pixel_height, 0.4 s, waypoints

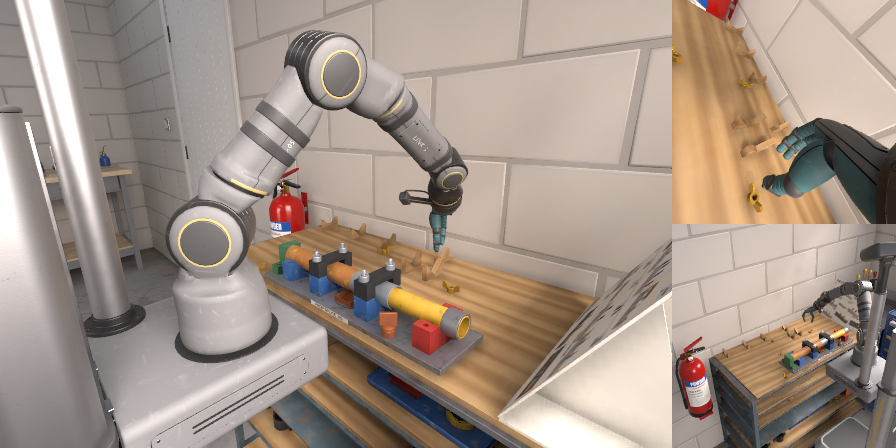R 223 282 778, -1 100 2, 33 -1 94, 34, tips 12 16 105, 18 63 106, 3 63 106. Base. Camera 411, -1 28 96, 100 4 0

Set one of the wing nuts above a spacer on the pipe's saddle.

R451274054497537499499t500500500i500500500m500500500 B500500500
